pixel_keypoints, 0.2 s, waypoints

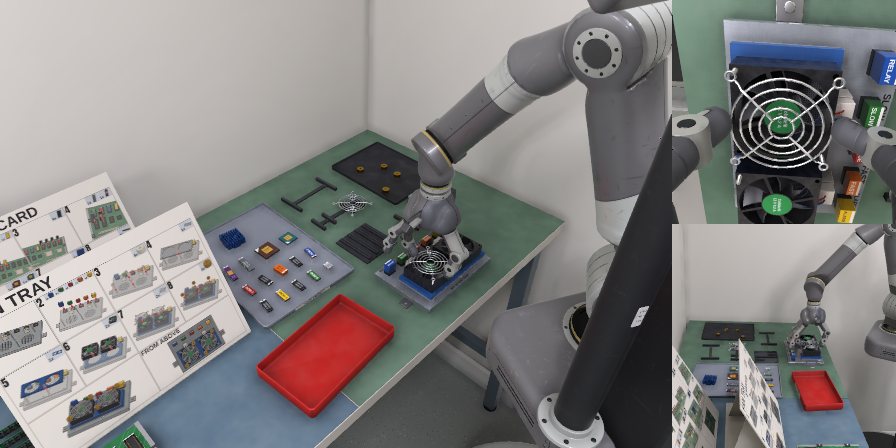R 204 75 1175, 5 79 62, -70 -41 58, 71, tips 0 -50 176, 30 95 176, 0 44 174, -30 94 176. Base. Camera 885, -3 -78 -63

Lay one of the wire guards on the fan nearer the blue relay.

R595486502605564506578539498t500508499i500500500m500489498r500501500 B500500500
